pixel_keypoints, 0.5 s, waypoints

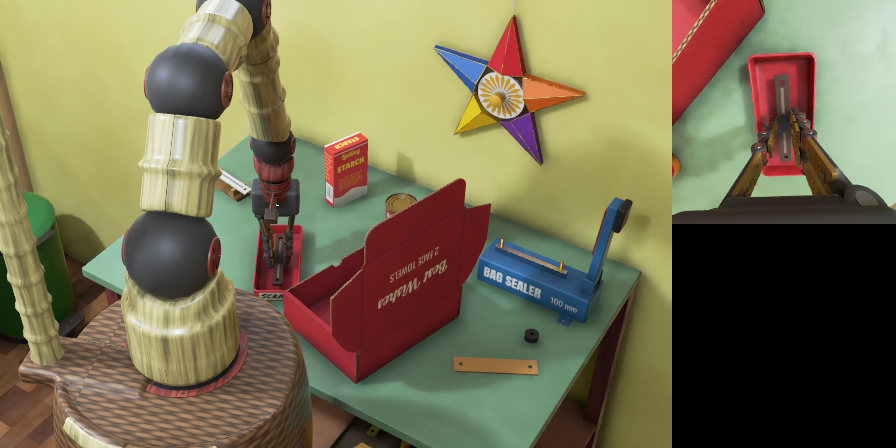R -117 62 2081, 0 77 64, -100 -1 1, 20. Base. Camera 1425, -1 -77 -64

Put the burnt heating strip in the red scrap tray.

R440484504456552504430552504 B500500500
